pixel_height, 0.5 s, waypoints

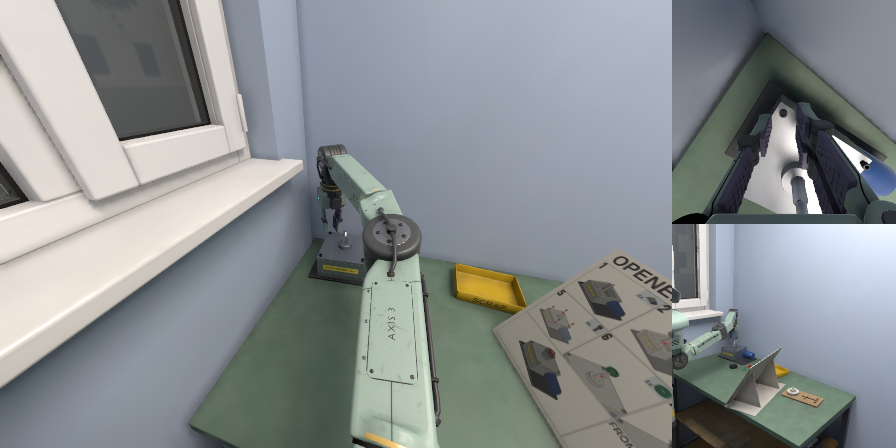R -17 419 684, -3 99 11, 93 -1 36, 26. Base. Camera 535, 0 51 86, 100 0 0

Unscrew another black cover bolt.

R330226112500501500492 B500500500
